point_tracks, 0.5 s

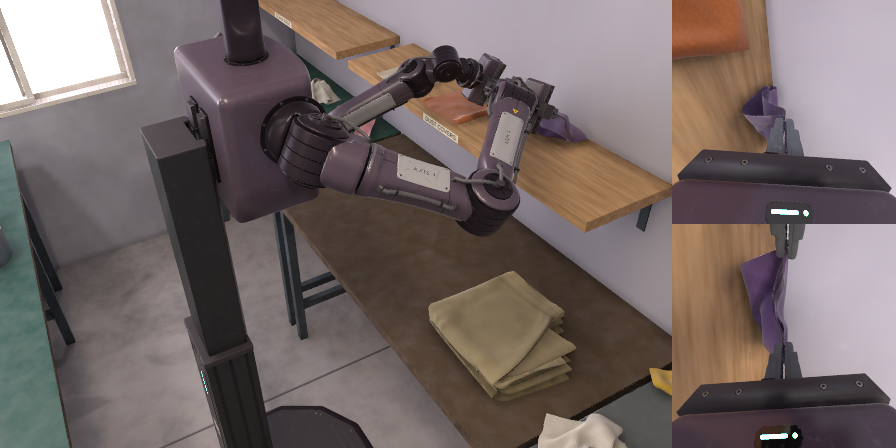R 498 -258 1480, 69 2 72, 31 -91 -28, 3. L 439 -325 1578, 88 23 41, 42 -79 -45, 3. Base. Camera 1176, -7 -80 -59
0: (525.3, 103.5, 1.393)
1: (548.1, 116.1, 1.483)
2: (552.0, 106.7, 1.477)
10: (474.3, 75.5, 1.529)
11: (515.4, 87.3, 1.573)
12: (510.4, 95.4, 1.583)
base: (0.000, 0.000, 0.000)

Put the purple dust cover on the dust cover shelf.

0: (513.8, 116.7, 1.399)
1: (537.0, 128.8, 1.489)
2: (540.5, 120.6, 1.484)
10: (464.3, 87.8, 1.533)
11: (504.8, 100.4, 1.578)
12: (500.3, 107.5, 1.587)
